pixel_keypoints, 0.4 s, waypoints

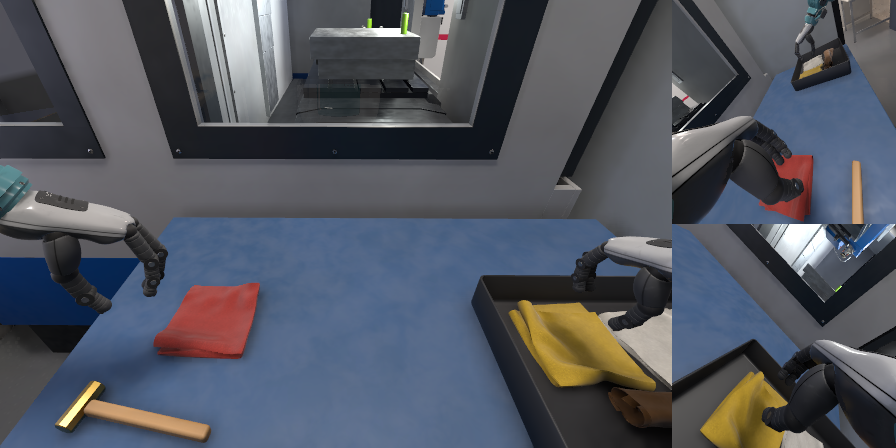R 359 106 426, -1 76 65, -11 -64 76, 45, tips 15 17 124, 21 76 125, 4 77 125. L -250 82 372, 9 89 46, -82 33 -47, 32, tips 15 -23 124, 21 -70 126, 4 -71 125. Base. Head 0 36. Camera 470, 0 -81 -58

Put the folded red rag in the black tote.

R815501495775631496740574496t500500500i500501499m500500500 L243462498268614504312588497t500500500i500500500m500500500 B500501500
